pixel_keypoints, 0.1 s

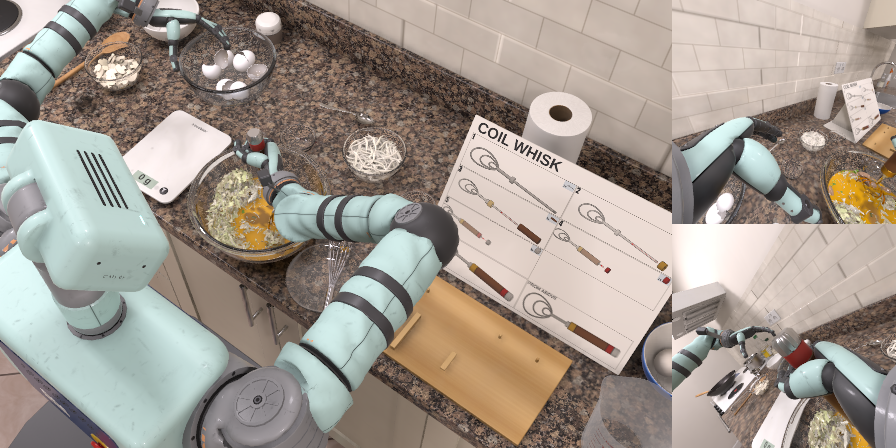R -181 -133 1277, -92 -23 33, 38 -75 55, 0, tips 18 50 94, 19 33 59, 5 31 56. L -253 -316 1372, 43 88 20, -83 47 -31, 81, tips 13 15 101, 17 -93 102, 4 -94 103. Base. Camera 1197, -2 -58 -81

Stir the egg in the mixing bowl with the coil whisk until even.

R458405500394391500399379500t503511493i500499496m500503495 L336160500t501499500m500500500 B500500500
